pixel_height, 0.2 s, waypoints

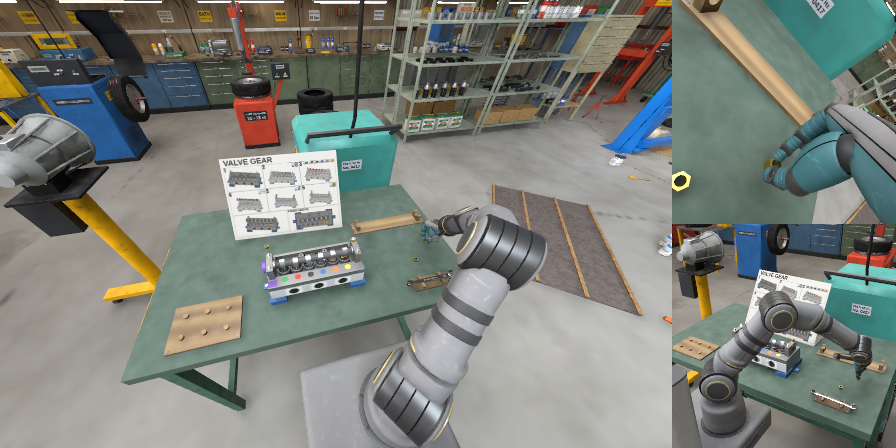R 323 602 539, 0 100 0, -22 0 98, 1, tips 12 30 104, 13 50 105, 6 38 53. Base. Camera 652, 0 70 72, 100 0 0

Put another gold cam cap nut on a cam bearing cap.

R417233100500490500499t501513495i502486495m500500500 B500500500
